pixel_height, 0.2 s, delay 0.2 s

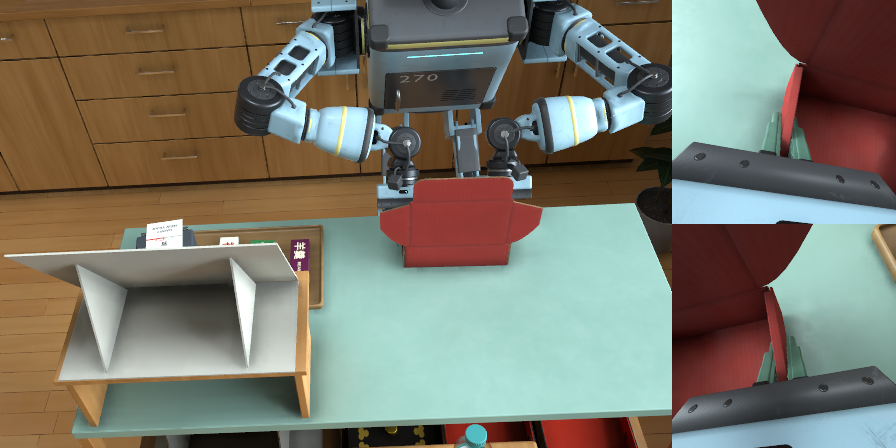R 77 1158 1066, -1 79 -61, -100 0 2, 10. L 287 1149 1068, -1 79 -61, -100 0 1, 9. Base. Camera 1184, -4 72 70, 100 6 0

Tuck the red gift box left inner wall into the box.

R403243014497499500499 L502239016500499500499 B500500500
